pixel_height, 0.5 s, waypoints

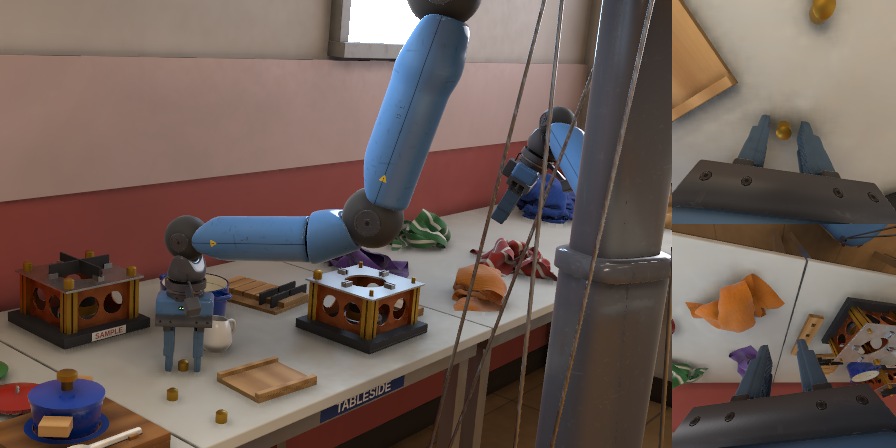R 381 384 1847, -39 91 15, -35 0 -94, 34. L -222 600 1440, 0 100 0, -99 0 -10, 37. Base. Camera 613, 2 23 97, 100 -7 0

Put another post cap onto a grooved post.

R500213229500500500500 L182362013500500500466 B500500500
